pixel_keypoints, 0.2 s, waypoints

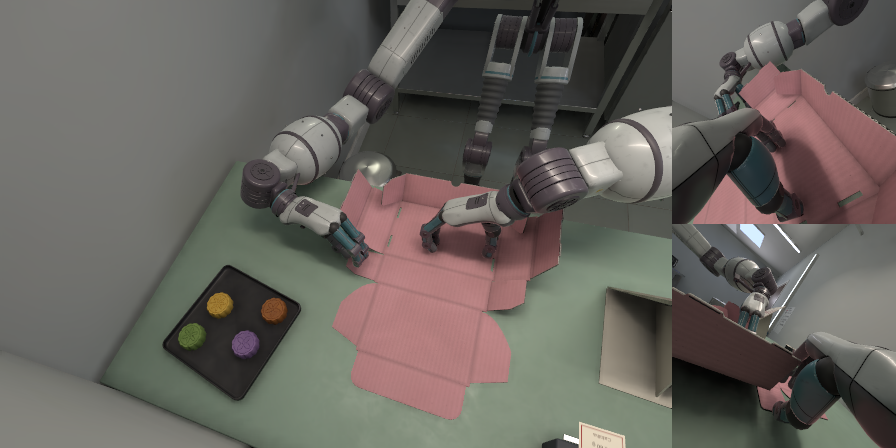R 36 63 852, 57 72 40, 53 5 -85, 32, tips 20 31 153, 30 83 155, 6 83 155. L 265 46 837, 9 68 72, 94 19 -30, 89, tips 22 -3 153, 30 -111 155, 6 -113 155. Base. Camera 1654, -14 -55 -82

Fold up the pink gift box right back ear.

R486487501511544504526549498t502497501i500501500m500500500 L630476509647542508599528507t500500500i501500500m500500500 B500500500
